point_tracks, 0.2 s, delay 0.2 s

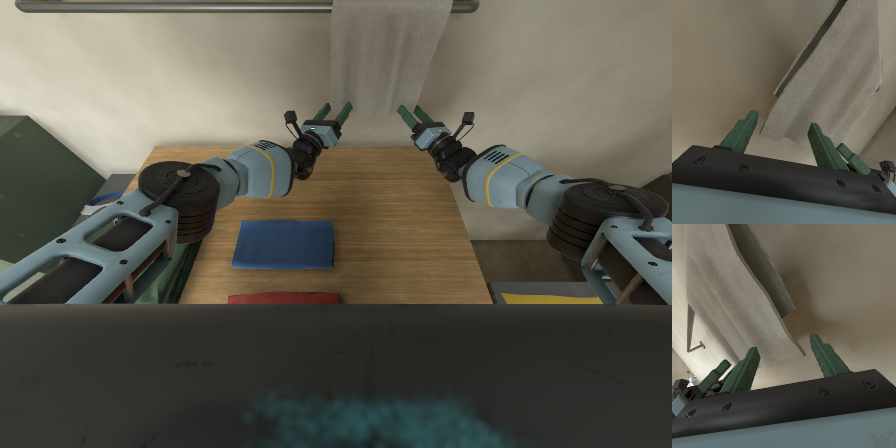R 212 -324 641, -53 -81 25, 74 -30 60, 70. L 4 -329 637, 51 -83 23, 74 29 -60, 70. Base. Head 0 57. Camera 1353, 0 -54 -84
0: (436.0, 140.1, 0.611)
1: (400.2, 109.8, 0.614)
2: (417.3, 110.0, 0.668)
10: (313.6, 138.3, 0.609)
11: (348.6, 106.9, 0.610)
12: (324.9, 107.4, 0.664)
base: (0.000, 0.000, 0.000)
head: (0.001, 1.001)

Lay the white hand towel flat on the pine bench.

0: (435.3, 138.7, 0.612)
1: (401.2, 108.5, 0.619)
2: (415.3, 108.7, 0.664)
10: (313.6, 138.2, 0.609)
11: (346.5, 106.8, 0.614)
12: (326.7, 107.2, 0.659)
